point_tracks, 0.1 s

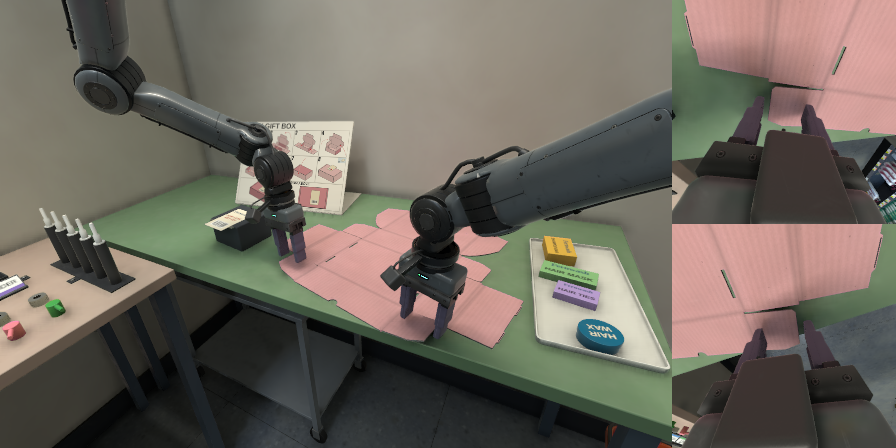R 151 164 578, 1 87 50, 72 34 -60, 55. L -108 70 812, 14 92 37, 71 17 -68, 55. Base. Camera 445, -7 -89 -44
0: (431.9, 261.7, 0.518)
1: (404.1, 307.0, 0.601)
2: (442.2, 329.2, 0.556)
10: (280.8, 205.7, 0.767)
11: (300.6, 255.5, 0.786)
12: (281.4, 248.4, 0.838)
base: (0.000, 0.000, 0.000)

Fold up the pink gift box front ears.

0: (432.8, 269.3, 0.523)
1: (402.4, 311.0, 0.608)
2: (439.5, 334.8, 0.564)
10: (280.8, 211.1, 0.774)
11: (302.0, 260.1, 0.789)
12: (283.2, 253.9, 0.842)
